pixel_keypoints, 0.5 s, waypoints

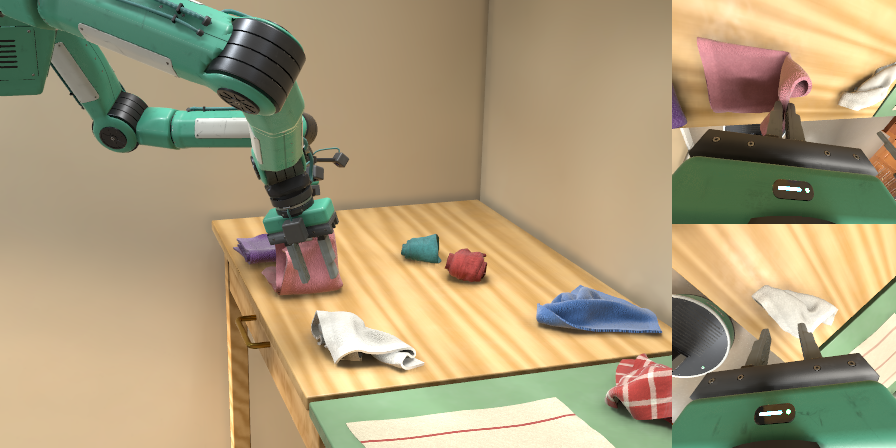R -29 81 1649, 30 89 35, 92 -18 -34, 40. L -59 22 1920, 9 100 -1, 26 -3 -97, 6. Base. Camera 846, 0 -95 -30

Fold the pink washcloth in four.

R459475500465575500498566500 L456435537465518524463522521 B500500500
